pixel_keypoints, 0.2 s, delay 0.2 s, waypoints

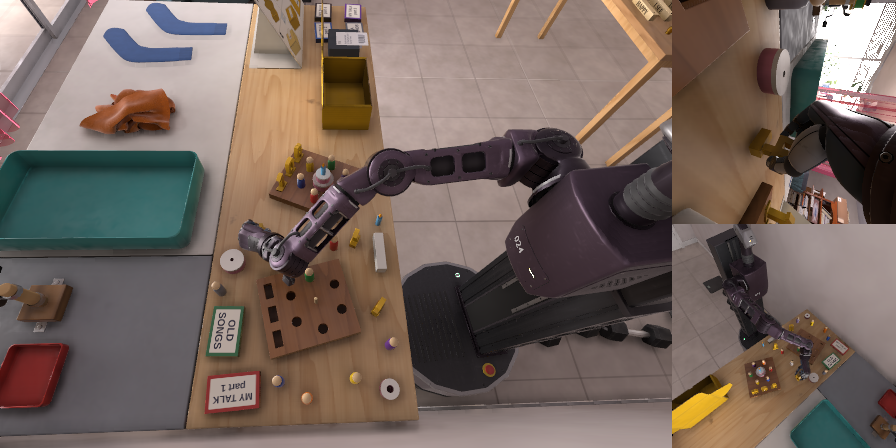R -199 18 816, -4 -37 93, -100 -1 -5, 18, tips 13 18 104, 12 59 105, 6 37 57, -8 33 52, -17 33 46. Camera 775, 4 -47 -88

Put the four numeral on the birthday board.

R404555420415527437406531436t501514497i502487496m500501496r500500497l499501497
